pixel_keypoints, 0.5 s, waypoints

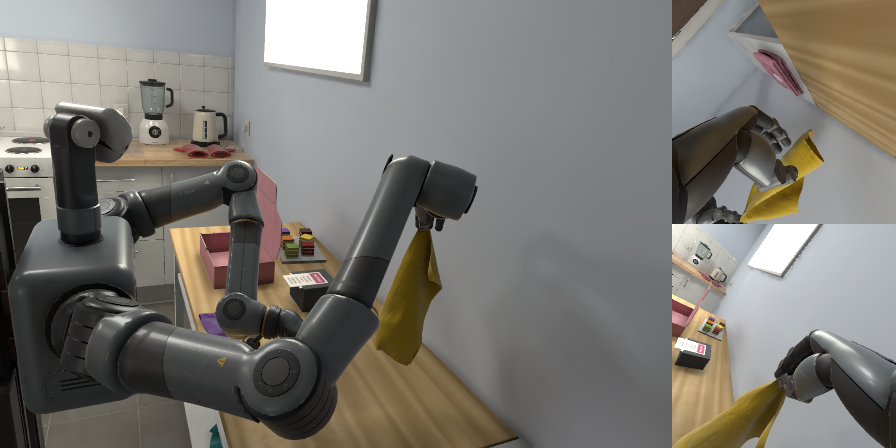R 166 4 910, 1 67 74, 18 -73 66, 0, tips 15 48 120, 24 54 124, 6 55 124, -13 51 121. L 20 219 962, 85 -12 52, -50 -50 70, 29, tips 16 -24 123, 26 -70 125, 6 -70 125, -15 -70 121. Base. Camera 1478, 9 -94 -32

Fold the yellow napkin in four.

R589399485581472494583461492t506520489i499484493m500492496r500500500 L460712478505667480521689470t500500500i500501500m500500500r500500500 B500500500
